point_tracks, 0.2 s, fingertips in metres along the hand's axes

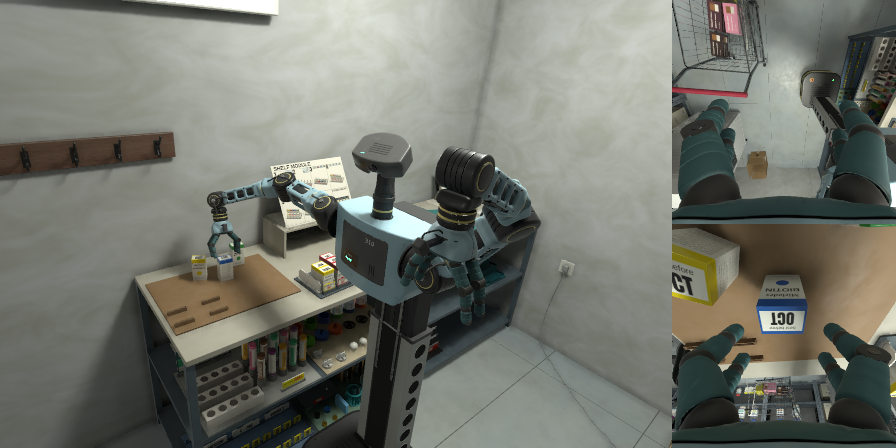R -459 117 1713, 10 98 15, 84 -17 51, 83, tips 19 -49 131, 19 49 131, -19 49 131, -19 -49 131. L 183 121 715, -6 91 41, -62 -35 70, 112, tips 19 66 131, 19 -66 131, -19 -66 131, -19 66 131. Base. Camera 969, 6 -91 -40
0: (220.4, 222.8, 1.695)
1: (212.4, 253.7, 1.687)
2: (236.5, 248.6, 1.740)
3 thumb: (0.019, -0.049, 0.131)
4 index: (0.019, 0.049, 0.131)
5 middle: (-0.019, 0.049, 0.131)
6 ring: (-0.019, -0.049, 0.131)
10: (452.3, 230.1, 0.666)
11: (411.8, 275.7, 0.761)
12: (472.4, 311.7, 0.669)
13 thumb: (0.019, 0.066, 0.131)
14 index: (0.019, -0.066, 0.131)
15 middle: (-0.019, -0.066, 0.131)
16 ring: (-0.019, 0.066, 0.131)
base: (0.000, 0.000, 0.000)

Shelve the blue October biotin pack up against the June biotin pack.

0: (220.3, 226.2, 1.700)
1: (214.9, 256.5, 1.697)
2: (233.9, 252.4, 1.739)
3 thumb: (0.019, -0.038, 0.131)
4 index: (0.019, 0.038, 0.131)
5 middle: (-0.019, 0.037, 0.131)
6 ring: (-0.019, -0.038, 0.131)
10: (452.4, 230.0, 0.666)
11: (411.8, 275.6, 0.761)
12: (472.4, 311.7, 0.669)
